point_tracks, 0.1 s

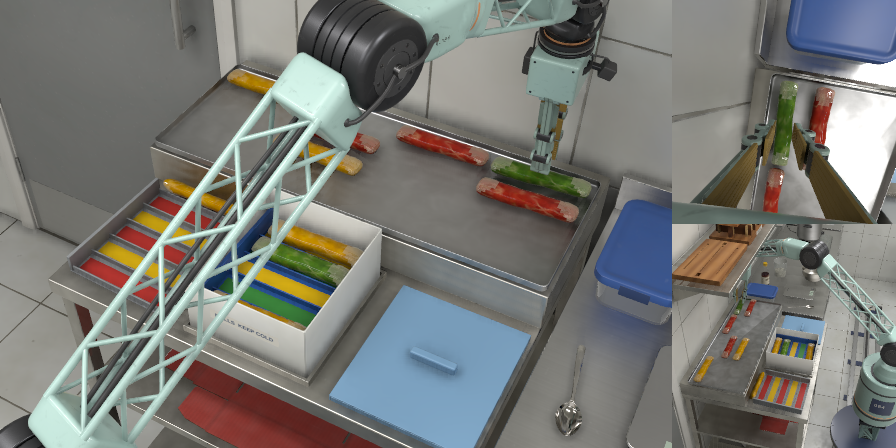R 374 -125 1657, 3 69 72, -45 65 -61, 33. Base. Camera 1209, 0 -72 -69
0: (554.1, 100.2, 1.571)
1: (548.9, 144.1, 1.673)
2: (539.8, 161.9, 1.641)
base: (0.000, 0.000, 0.000)

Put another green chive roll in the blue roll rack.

0: (554.8, 103.0, 1.583)
1: (550.3, 145.0, 1.690)
2: (537.3, 168.9, 1.643)
